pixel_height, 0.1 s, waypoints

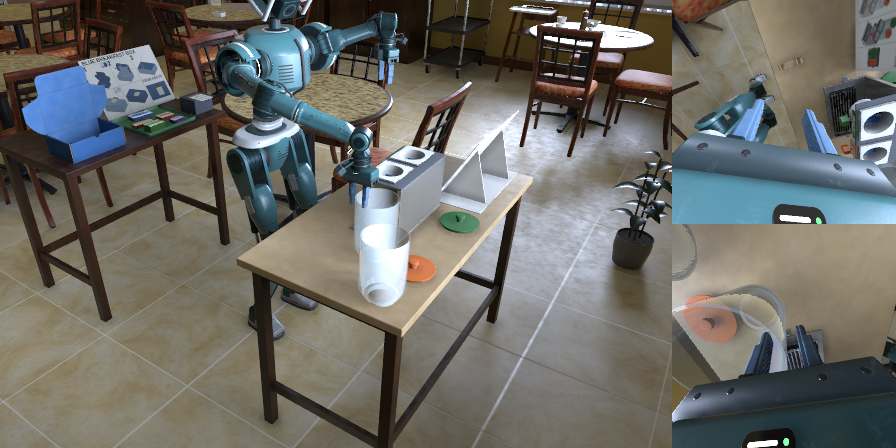R 77 831 1531, 0 100 -1, -83 0 56, 34. L 193 618 2128, 0 100 0, 42 0 -91, 55. Base. Camera 1009, 0 51 86, 100 -1 0

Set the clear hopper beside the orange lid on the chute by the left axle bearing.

R357200179501499499467 L384078391500501500500 B500500500
